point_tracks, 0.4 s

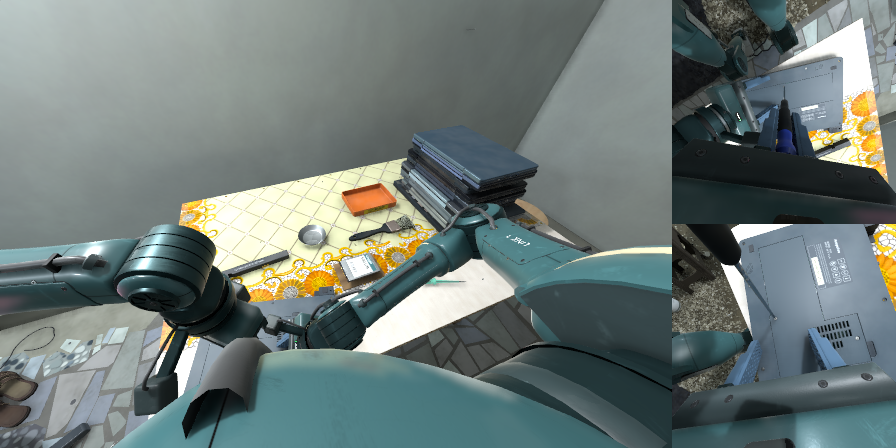R -111 287 468, -57 62 54, -10 -71 70, 66. L -151 186 355, -1 71 71, -94 -24 24, 17. Base. Head -20 45. Camera 573, 0 -71 -71
0: (311.2, 343.5, 0.403)
1: (279.6, 388.1, 0.438)
2: (282.3, 340.4, 0.498)
10: (208.4, 308.4, 0.270)
11: (228.5, 338.1, 0.359)
12: (248.2, 346.8, 0.350)
base: (0.000, 0.000, 0.000)
head: (-0.351, 0.784)

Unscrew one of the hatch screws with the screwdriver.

0: (310.7, 343.7, 0.404)
1: (279.3, 387.7, 0.440)
2: (282.1, 340.2, 0.499)
10: (210.4, 311.0, 0.271)
11: (238.3, 338.0, 0.362)
12: (241.9, 349.7, 0.350)
